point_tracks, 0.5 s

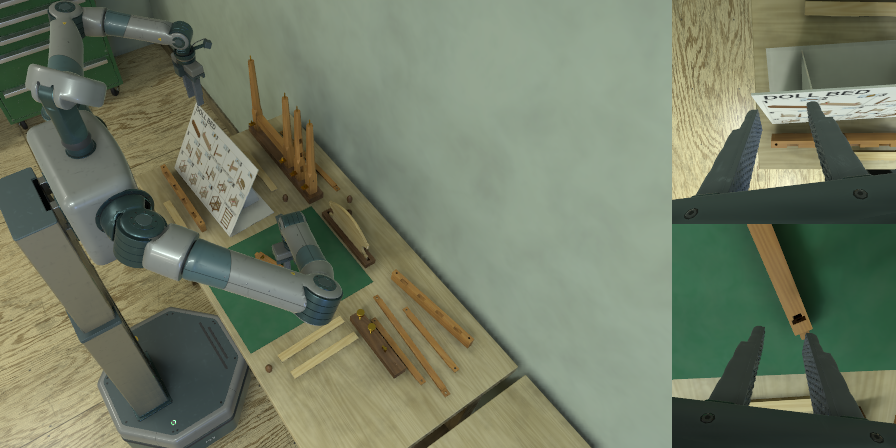R -127 158 1830, -2 60 80, 92 -30 24, 40. L -503 -452 2036, -1 60 80, 67 60 -43, 48. Base. Camera 2448, 2 -60 -80
0: (294.0, 251.3, 1.735)
1: (286.6, 275.2, 1.823)
2: (304.2, 269.2, 1.838)
10: (188.0, 69.5, 1.940)
11: (200.0, 101.5, 2.021)
12: (189.2, 92.0, 2.051)
base: (0.000, 0.000, 0.000)

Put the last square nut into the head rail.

0: (324.4, 272.8, 1.684)
1: (314.8, 292.9, 1.780)
2: (333.9, 293.7, 1.780)
10: (188.0, 69.5, 1.940)
11: (200.0, 101.5, 2.021)
12: (189.2, 92.0, 2.050)
